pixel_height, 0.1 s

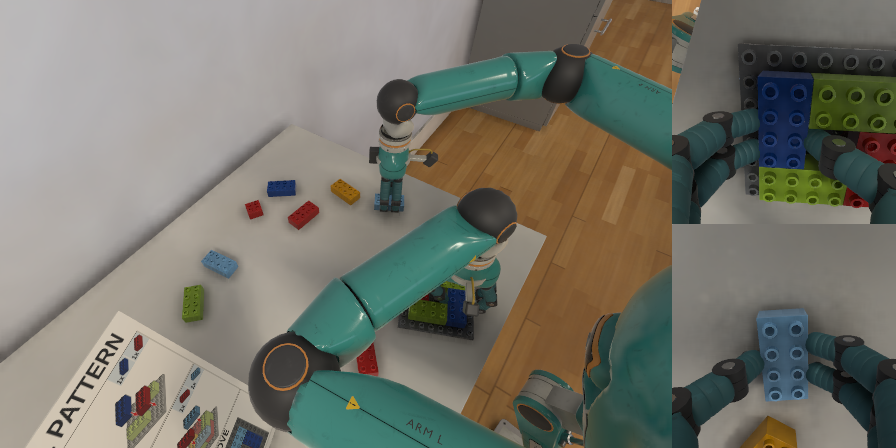R 84 616 549, 0 100 -3, -12 -3 -99, 27, tips 0 -22 145, 12 22 147, -12 22 146. L 179 614 304, 4 100 1, -98 4 21, 25, tips 0 21 144, 12 -22 146, -12 -21 146. Base. Camera 640, -4 79 62, 100 5 0

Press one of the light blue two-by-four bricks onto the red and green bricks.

R388197024500500500484t500523490i500481493m500481493 L454304012499500499485t500478491i500519493m500520493 B500500500
